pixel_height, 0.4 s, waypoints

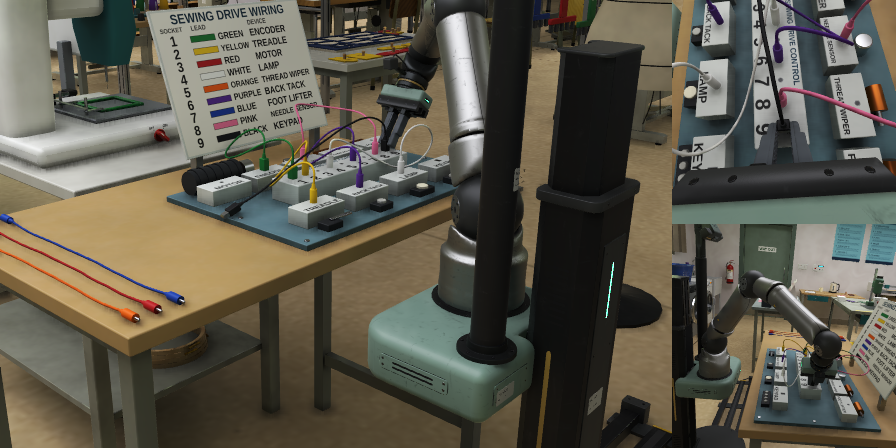R 118 462 1795, -38 83 -41, -74 0 67, 15. Base. Camera 539, 0 34 94, 100 -1 0

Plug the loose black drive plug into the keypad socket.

R387139079501500499515 B500500500
